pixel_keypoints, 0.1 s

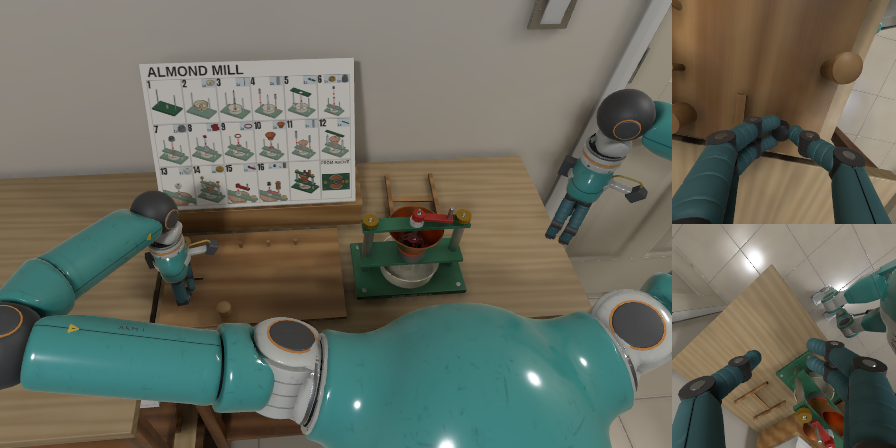R 401 -4 880, -2 64 77, -52 65 -55, 50, tips 0 -34 145, 12 33 146, -12 33 147. L -295 132 974, -2 64 77, 26 75 -61, 8, tips 0 12 144, 12 -12 146, -12 -14 146. Base. Camera 890, 2 -64 -77

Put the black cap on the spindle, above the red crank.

R752423500729476502719517498t500500500i500500500m500500500 L345524474359588479359575474t500476486i500519491m500520491 B500500500
